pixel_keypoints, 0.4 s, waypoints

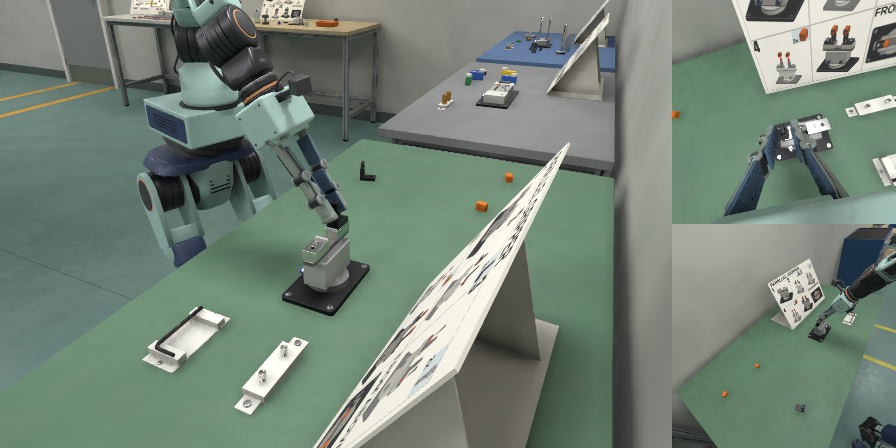R -10 -30 734, 51 84 17, -45 43 -78, 24. Base. Camera 455, 0 -88 -48

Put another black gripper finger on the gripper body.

R445326491496419503479440484
